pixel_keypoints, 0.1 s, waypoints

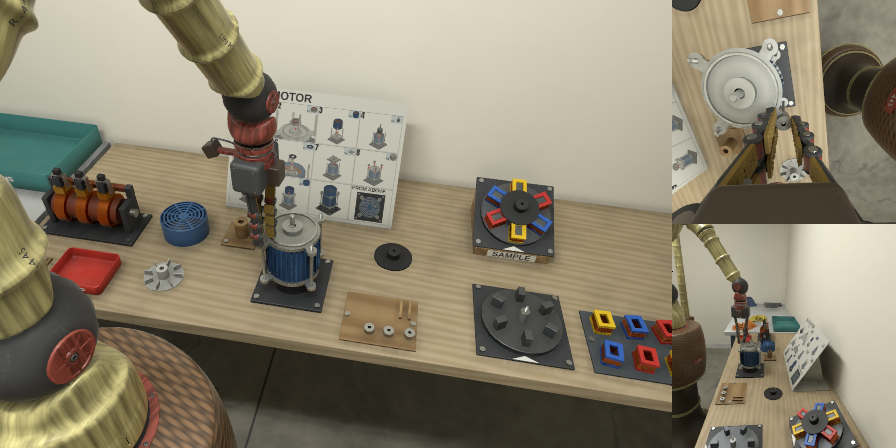R -141 15 932, -4 75 66, -28 63 -73, 18. Base. Camera 1614, 4 -75 -66

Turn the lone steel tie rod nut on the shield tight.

R421433499433501500416519500 B500499500
